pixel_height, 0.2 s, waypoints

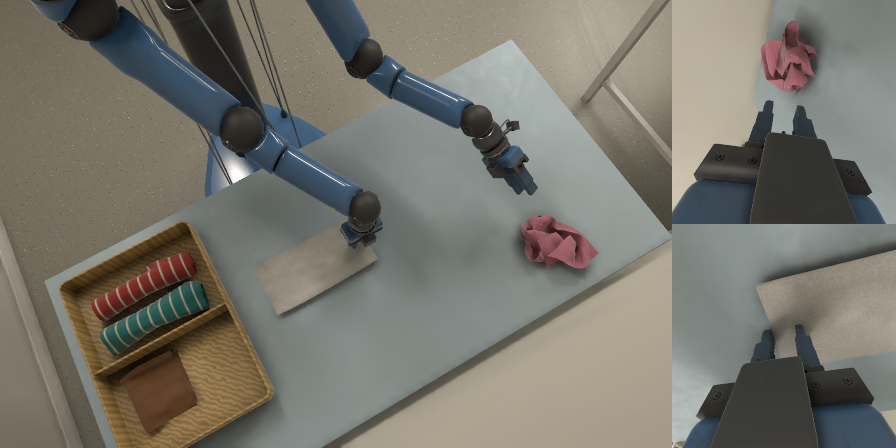R 6 1304 386, -4 100 -2, -87 -5 -48, 32. L 420 1212 487, 62 57 -53, -43 82 38, 31. Base. Camera 1318, -4 95 31, 100 4 0

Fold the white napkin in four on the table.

R359238012500500500495 L524187105 B500500500
